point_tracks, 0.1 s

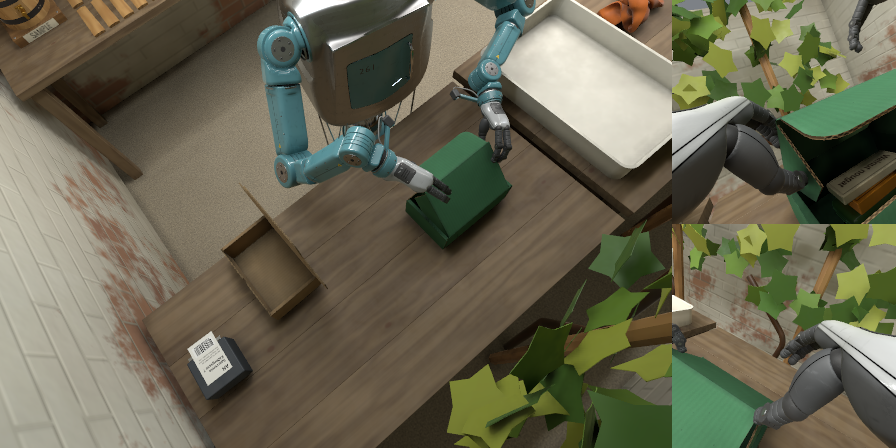R 229 -94 967, 55 15 82, 66 53 -53, 74, tips 15 3 125, 21 91 125, 4 91 125. L 417 -189 1099, -5 91 40, -30 -40 87, 46, tips 15 -17 124, 21 -78 125, 4 -77 125. Base. Camera 1927, -11 -36 -93
0: (410.6, 171.4, 0.868)
1: (415.2, 175.0, 0.992)
2: (445.9, 193.6, 0.942)
3: (0.015, 0.003, 0.125)
4: (0.021, 0.091, 0.125)
5: (0.004, 0.091, 0.125)
10: (497.3, 108.6, 1.051)
11: (480.4, 150.8, 1.128)
12: (495.5, 156.9, 1.070)
13: (0.015, -0.017, 0.124)
14: (0.021, -0.078, 0.125)
15: (0.004, -0.077, 0.125)
base: (0.000, 0.000, 0.000)

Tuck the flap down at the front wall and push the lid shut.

0: (429.9, 158.6, 0.871)
1: (426.1, 161.8, 0.998)
2: (455.9, 183.5, 0.959)
3: (0.015, 0.002, 0.124)
4: (0.021, 0.091, 0.126)
5: (0.004, 0.092, 0.125)
10: (497.2, 108.8, 1.051)
11: (480.6, 151.1, 1.127)
12: (495.1, 156.9, 1.072)
13: (0.016, -0.017, 0.124)
14: (0.021, -0.075, 0.125)
